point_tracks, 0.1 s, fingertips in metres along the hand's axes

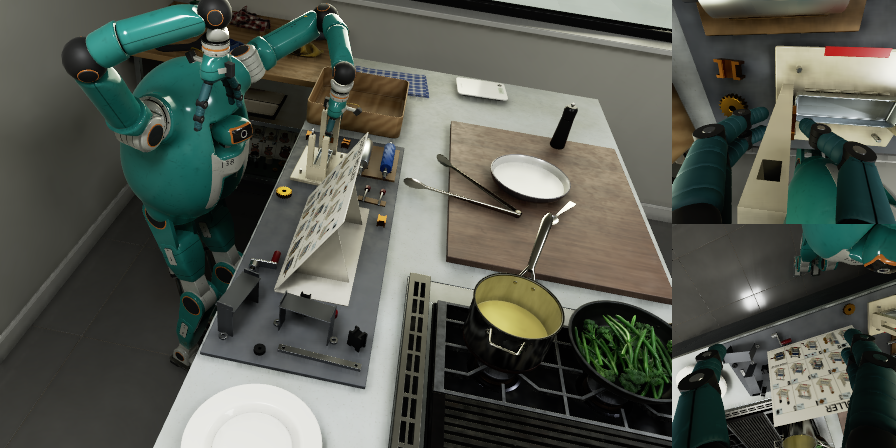R -279 -264 1368, -10 78 62, 45 -52 72, 126, tips 0 -75 146, 12 74 147, -12 74 147. L -19 -301 1951, -19 70 69, -25 65 -72, 33, tips 0 26 145, 12 -25 147, -12 -25 147. Base. Camera 1078, 10 -78 -62
0: (215.3, 62.6, 1.293)
1: (197.5, 123.3, 1.315)
2: (234.5, 99.4, 1.420)
3 thumb: (0.000, -0.075, 0.146)
4 index: (0.012, 0.074, 0.147)
5 middle: (-0.012, 0.074, 0.147)
10: (336.1, 103.4, 1.867)
11: (327.3, 137.6, 1.931)
12: (331.3, 129.1, 1.970)
13 thumb: (0.000, 0.026, 0.145)
14 index: (0.012, -0.025, 0.147)
15 middle: (-0.012, -0.025, 0.147)
base: (0.000, 0.000, 0.000)

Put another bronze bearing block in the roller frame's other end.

0: (215.3, 62.7, 1.293)
1: (197.6, 123.4, 1.315)
2: (234.5, 99.5, 1.420)
10: (336.6, 99.2, 1.858)
11: (327.7, 133.8, 1.922)
12: (331.7, 125.2, 1.961)
15 middle: (-0.012, -0.025, 0.146)
